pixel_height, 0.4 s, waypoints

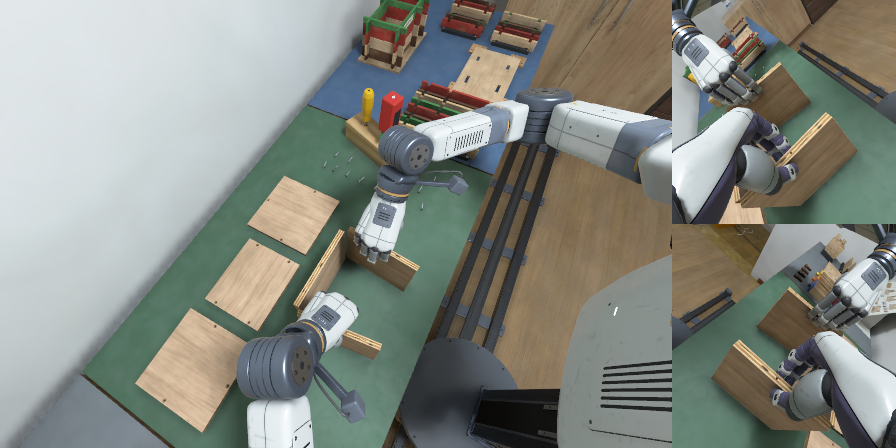R 77 613 262, 1 100 0, -39 1 -92, 7, tips 16 33 124, 21 56 126, 4 54 125, -12 51 122, -28 51 109. L -14 612 103, 0 100 0, -58 -1 -81, 7, tips 16 -35 124, 20 -58 125, 4 -55 125, -12 -52 122, -27 -52 109. Base. Camera 773, -3 88 47, 100 3 0

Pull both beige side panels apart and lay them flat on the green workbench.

R390237169501545501493t501518494i499489496m500496498r501497499l500500500 L332345169500452500493t499482493i500510496m500506497r500502499l500500500 B500500500
